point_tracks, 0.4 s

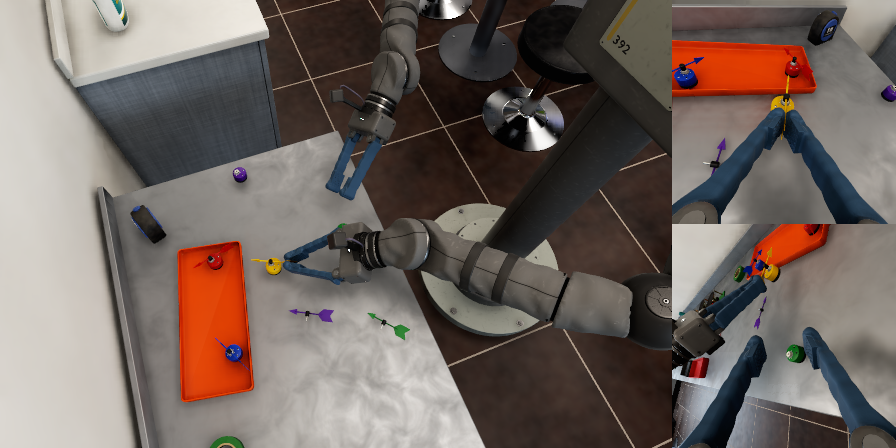R 11 -74 914, -43 90 8, -46 -30 83, 44. L -84 74 860, -85 16 49, 7 -90 42, 0. Camera 884, 1 -43 -90
0: (366.0, 132.4, 0.903)
1: (348.2, 190.3, 0.887)
2: (333.2, 183.0, 0.941)
10: (345.7, 253.3, 0.801)
11: (291.9, 256.6, 0.864)
12: (290.8, 266.4, 0.856)

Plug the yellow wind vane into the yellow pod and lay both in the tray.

0: (355.9, 136.8, 0.908)
1: (353.2, 197.0, 0.890)
2: (329.8, 191.9, 0.933)
10: (308.7, 289.1, 0.782)
11: (253.8, 301.8, 0.832)
12: (254.7, 312.4, 0.824)
